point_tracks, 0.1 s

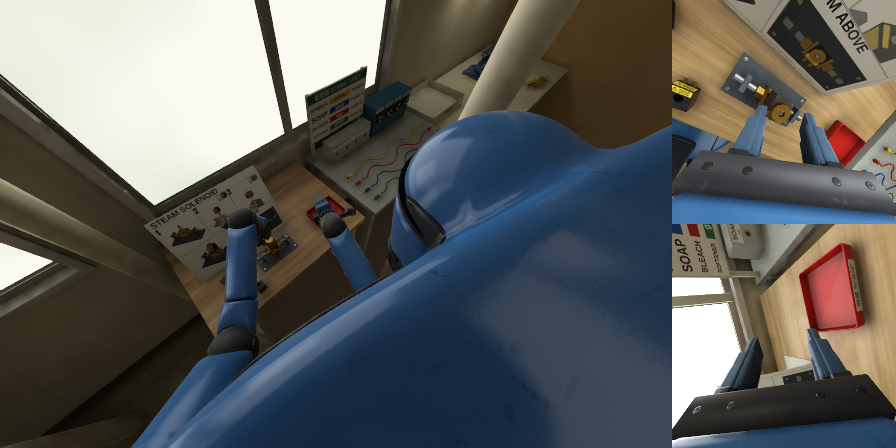R -59 -70 890, -24 -38 89, 36 82 45, 58. L -271 46 844, -4 25 97, 32 -91 25, 44. Base. Camera 906, 0 -52 -85
0: (326.5, 216.0, 0.783)
1: (316.4, 196.8, 0.873)
2: (324.0, 213.6, 0.908)
10: (253.1, 228.0, 0.728)
11: (266.5, 227.5, 0.852)
12: (259.7, 243.2, 0.836)
base: (0.000, 0.000, 0.000)

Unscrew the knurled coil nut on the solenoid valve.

0: (325.0, 218.0, 0.786)
1: (311.6, 201.4, 0.877)
2: (326.2, 212.9, 0.910)
10: (255.1, 221.9, 0.740)
11: (271.1, 227.9, 0.861)
12: (258.4, 239.7, 0.843)
